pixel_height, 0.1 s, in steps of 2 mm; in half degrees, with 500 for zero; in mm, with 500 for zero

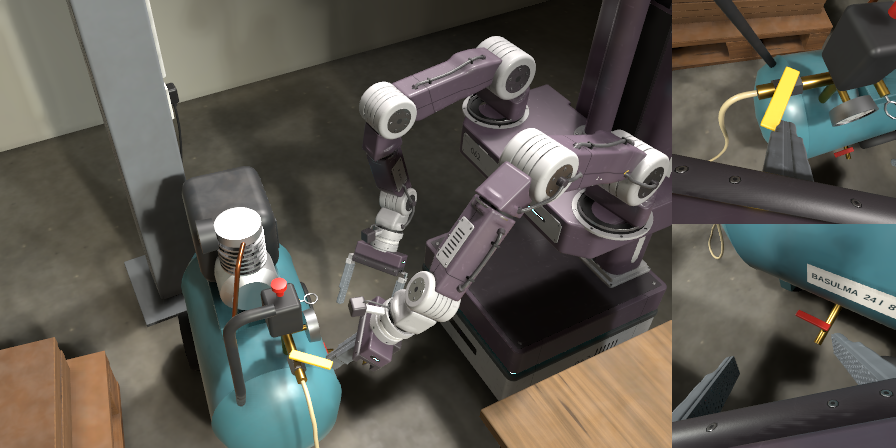R 33 1260 1030, -30 77 -56, -89 -1 46, 110. L -30 1045 735, -61 79 11, 17 -1 99, 0. Camera 1503, -2 69 72, 100 3 0

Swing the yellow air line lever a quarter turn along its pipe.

R364306122500500500500 L326371230499504500500
